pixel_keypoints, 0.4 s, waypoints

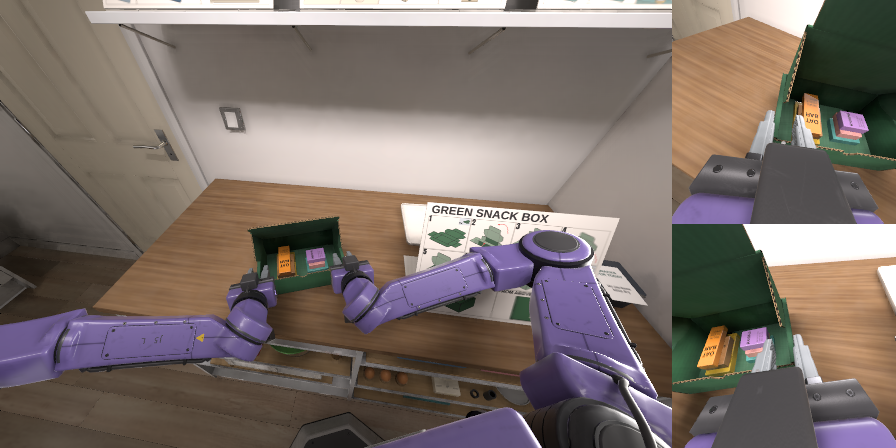R 18 95 619, -19 -29 94, 98 -13 16, 28. L -201 129 585, -20 -29 94, 97 -17 15, 28. Base. Head -12 44. Camera 607, 0 -72 -69

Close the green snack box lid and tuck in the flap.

R542554481509549487543526498 L382596468414571489381569478 B500500500
